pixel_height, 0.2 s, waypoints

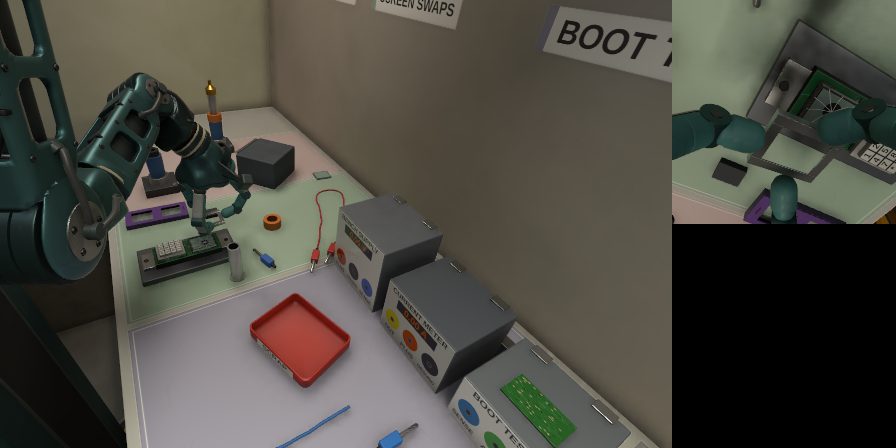R -204 411 530, -1 100 2, -87 0 -49, 41, tips 0 -22 135, 27 16 136, -29 17 138. Base. Camera 468, 4 61 79, 100 -7 0

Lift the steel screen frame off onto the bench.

R230210047502502501485t500502499i492495496m510494495 B500500500
